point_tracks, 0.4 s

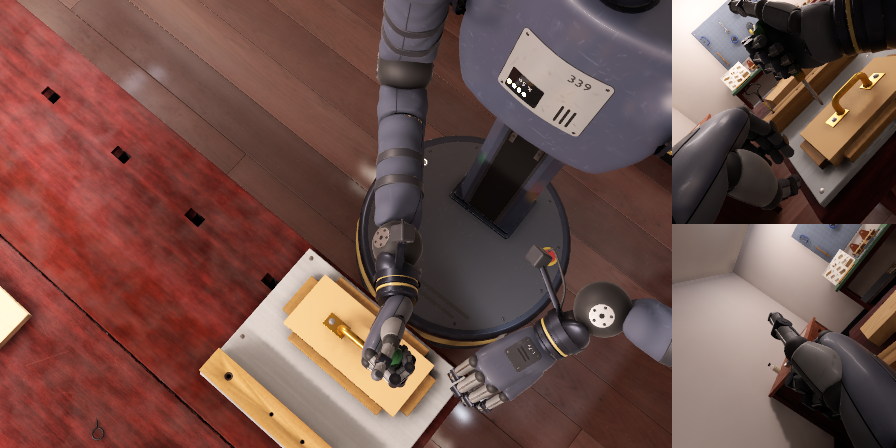R 112 217 982, 56 72 -40, -83 50 -26, 0, tips 69 93 79, 22 38 69, 6 33 57, -12 32 50, -27 33 46. L 191 218 1105, -33 43 84, 80 -34 49, 20, tips 15 -29 125, 21 -64 125, 4 -64 125, -12 -65 122, -28 -67 110. Base. Camera 1197, 1 -27 -96
0: (367.8, 319.5, 1.030)
1: (427.9, 387.3, 0.985)
2: (415.6, 395.9, 0.980)
3: (0.069, 0.093, 0.079)
4: (0.022, 0.038, 0.069)
5: (0.006, 0.033, 0.057)
6: (-0.012, 0.032, 0.050)
7: (-0.027, 0.033, 0.046)
10: (509.8, 348.7, 1.004)
11: (476.2, 367.1, 1.115)
12: (456.3, 379.1, 1.095)
13: (0.015, -0.029, 0.125)
14: (0.021, -0.064, 0.125)
15: (0.004, -0.064, 0.125)
16: (-0.012, -0.065, 0.122)
17: (-0.028, -0.067, 0.110)
base: (0.000, 0.000, 0.000)

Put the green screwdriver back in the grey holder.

0: (310.1, 330.6, 1.009)
1: (375.2, 394.3, 0.966)
2: (363.3, 404.3, 0.960)
3: (0.064, 0.096, 0.079)
4: (0.022, 0.039, 0.069)
5: (0.005, 0.035, 0.059)
6: (-0.012, 0.033, 0.053)
7: (-0.028, 0.034, 0.050)
10: (508.8, 348.8, 1.005)
11: (475.4, 367.1, 1.115)
12: (455.5, 379.2, 1.096)
